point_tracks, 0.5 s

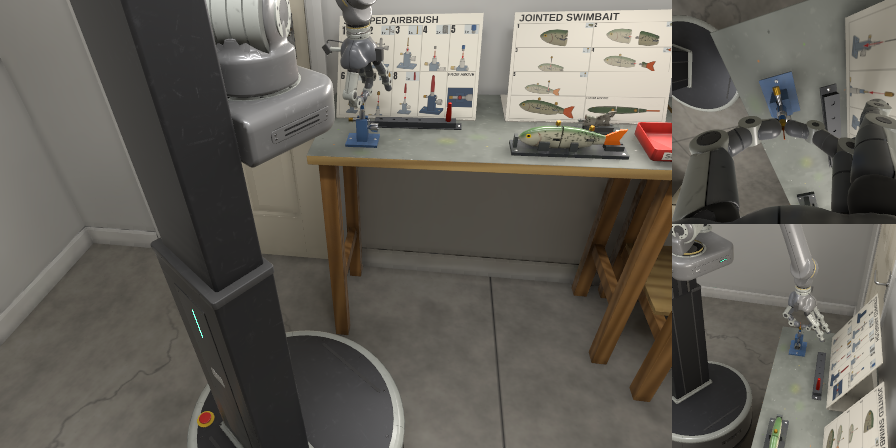R 70 -331 1278, 8 76 64, 48 -59 65, 3, tips 0 -16 157, 30 111 168, 0 11 159, -30 109 169. Base. Camera 1471, -7 -79 -62
0: (358.7, 57.0, 1.202)
1: (359.0, 102.6, 1.271)
2: (362.8, 99.0, 1.286)
3: (0.000, -0.016, 0.157)
4: (0.030, 0.111, 0.168)
5: (0.000, 0.011, 0.159)
6: (-0.030, 0.109, 0.169)
base: (0.000, 0.000, 0.000)

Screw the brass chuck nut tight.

0: (357.9, 57.6, 1.204)
1: (357.6, 102.2, 1.278)
2: (364.9, 101.4, 1.278)
3: (0.000, -0.014, 0.156)
4: (0.030, 0.117, 0.164)
5: (0.000, 0.007, 0.158)
6: (-0.030, 0.110, 0.168)
